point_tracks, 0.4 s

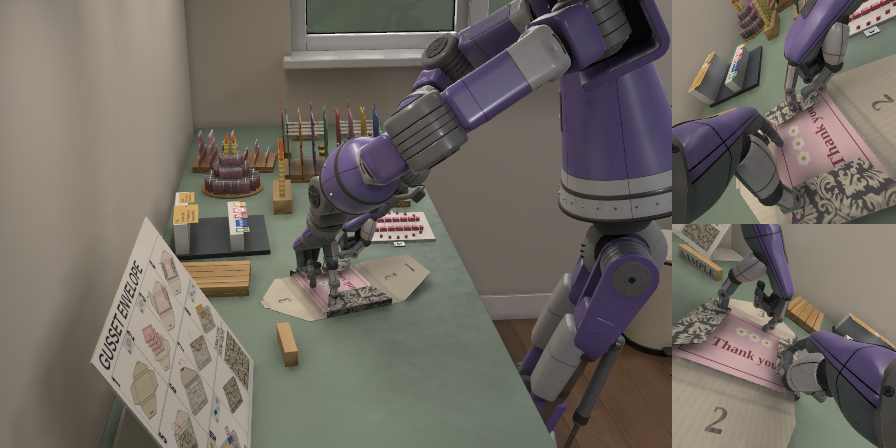R 39 77 1703, -3 95 32, -98 3 -19, 0, tips 33 78 94, 29 110 121, 5 40 64, -10 38 59. L -24 117 1587, 9 97 23, 48 16 -86, 47, tips 15 -5 124, 15 -89 125, 6 -44 74, -10 -40 66. Base. Camera 730, -1 -93 -37
0: (356.7, 204.5, 1.665)
1: (359.3, 261.0, 1.705)
2: (349.7, 261.5, 1.701)
3: (0.033, 0.078, 0.094)
4: (0.029, 0.110, 0.121)
5: (0.005, 0.040, 0.064)
6: (-0.010, 0.038, 0.059)
10: (315.9, 223.4, 1.559)
11: (330.5, 289.2, 1.558)
12: (313.9, 281.3, 1.615)
13: (0.015, -0.005, 0.124)
14: (0.015, -0.089, 0.125)
15: (0.006, -0.044, 0.074)
16: (-0.010, -0.040, 0.066)
base: (0.000, 0.000, 0.000)

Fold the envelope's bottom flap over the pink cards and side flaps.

0: (355.3, 210.2, 1.674)
1: (357.8, 266.2, 1.714)
2: (348.2, 266.7, 1.710)
3: (0.033, 0.078, 0.095)
4: (0.029, 0.109, 0.121)
10: (316.1, 226.8, 1.561)
11: (331.5, 292.5, 1.557)
12: (314.4, 284.9, 1.617)
14: (0.015, -0.094, 0.125)
15: (0.006, -0.044, 0.075)
